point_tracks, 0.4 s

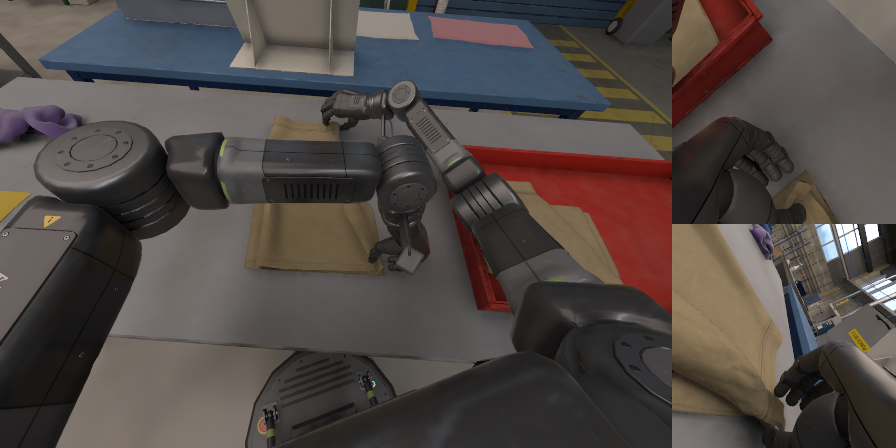R -4 -293 706, -35 3 94, -90 -28 -33, 29, tips 15 25 125, 21 69 125, 4 69 125, -13 70 122, -27 72 109. L 94 73 470, -41 48 77, -91 -27 -32, 31, tips 15 -24 124, 21 -70 125, 4 -70 125, -12 -70 122, -27 -72 109. Base. Head -17 49. Camera 460, 4 -54 -84
0: (350.5, 103.0, 0.594)
1: (341.3, 126.6, 0.714)
2: (326.1, 119.7, 0.698)
3: (0.015, 0.025, 0.125)
4: (0.021, 0.069, 0.125)
5: (0.004, 0.069, 0.125)
6: (-0.013, 0.070, 0.122)
7: (-0.027, 0.072, 0.109)
10: (426.3, 233.0, 0.377)
11: (371.7, 257.4, 0.462)
12: (393.5, 263.1, 0.478)
13: (0.015, -0.024, 0.124)
14: (0.021, -0.070, 0.125)
15: (0.004, -0.070, 0.125)
16: (-0.012, -0.070, 0.122)
17: (-0.027, -0.072, 0.109)
base: (0.000, 0.000, 0.000)
head: (-0.300, 0.849)

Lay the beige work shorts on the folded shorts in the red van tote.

0: (360.9, 94.7, 0.571)
1: (351.9, 121.9, 0.693)
2: (333.8, 113.3, 0.676)
3: (0.015, 0.021, 0.125)
4: (0.021, 0.073, 0.125)
5: (0.004, 0.073, 0.125)
6: (-0.013, 0.073, 0.122)
7: (-0.027, 0.076, 0.109)
10: (440.7, 224.4, 0.358)
11: (381.3, 252.8, 0.443)
12: (407.5, 258.5, 0.461)
13: (0.015, -0.020, 0.124)
14: (0.021, -0.073, 0.125)
15: (0.004, -0.073, 0.125)
16: (-0.012, -0.074, 0.122)
17: (-0.027, -0.076, 0.109)
head: (-0.302, 0.849)
